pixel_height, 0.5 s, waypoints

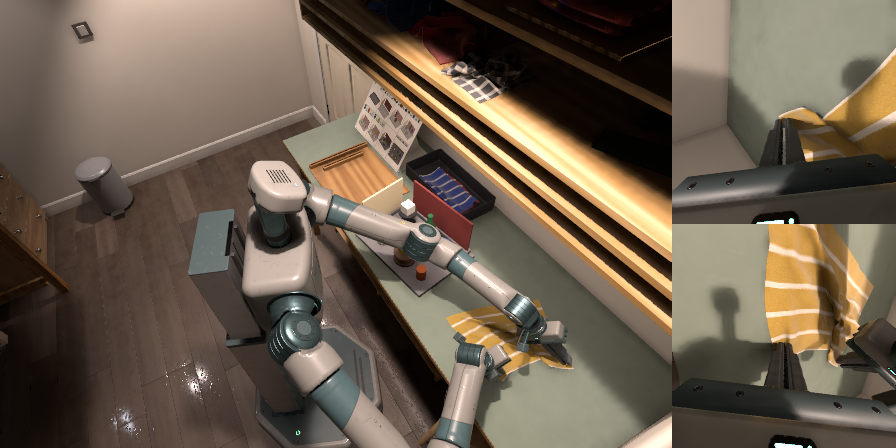R 355 1300 495, 47 87 18, 81 -50 31, 3. L 558 1298 521, 60 74 -29, -67 67 32, 6. Base. Camera 1318, -8 75 66, 99 11 0

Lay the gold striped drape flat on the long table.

R485379003494500515504 L564359015500500500502 B500500500
